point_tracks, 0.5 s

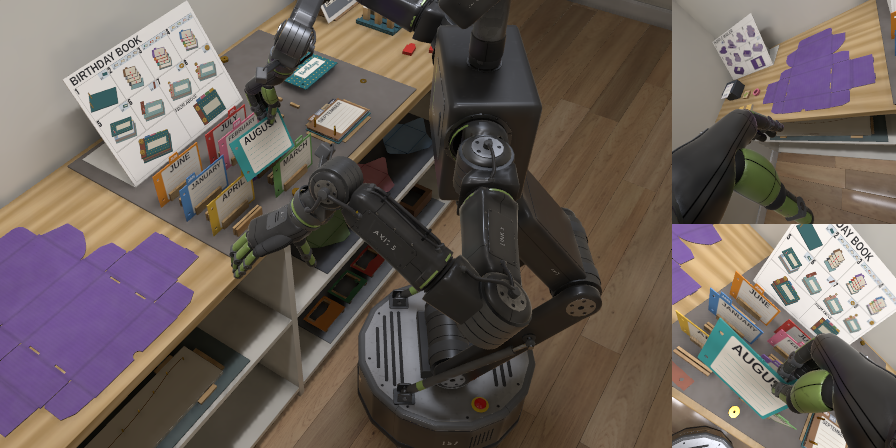R -147 -234 1551, 18 75 64, -86 -21 48, 0, tips 18 44 124, 21 56 126, 3 52 125, -12 51 121, -28 50 109. L -101 62 1169, 2 68 73, 100 0 -2, 96, tips 15 12 123, 21 -106 124, 4 -106 125, -13 -107 122, -28 -104 102. Base. Camera 1990, -2 -69 -73
0: (255.5, 70.1, 1.474)
1: (272.5, 118.6, 1.546)
2: (265.3, 117.3, 1.556)
3: (0.018, 0.044, 0.124)
4: (0.021, 0.056, 0.126)
5: (0.003, 0.052, 0.125)
6: (-0.012, 0.051, 0.121)
7: (-0.028, 0.050, 0.109)
10: (268.7, 210.5, 1.082)
11: (309.4, 260.1, 1.168)
12: (240.4, 260.2, 1.171)
13: (0.015, 0.012, 0.123)
14: (0.021, -0.106, 0.124)
15: (0.004, -0.106, 0.125)
16: (-0.013, -0.107, 0.122)
17: (-0.028, -0.104, 0.102)
base: (0.000, 0.000, 0.000)

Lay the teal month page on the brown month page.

0: (269.3, 42.6, 1.614)
1: (300.9, 84.7, 1.646)
2: (295.8, 87.1, 1.661)
3: (0.018, 0.075, 0.107)
4: (0.019, 0.034, 0.116)
5: (0.004, 0.043, 0.121)
6: (-0.012, 0.049, 0.120)
10: (269.0, 211.0, 1.081)
11: (309.6, 260.6, 1.168)
12: (240.7, 260.7, 1.170)
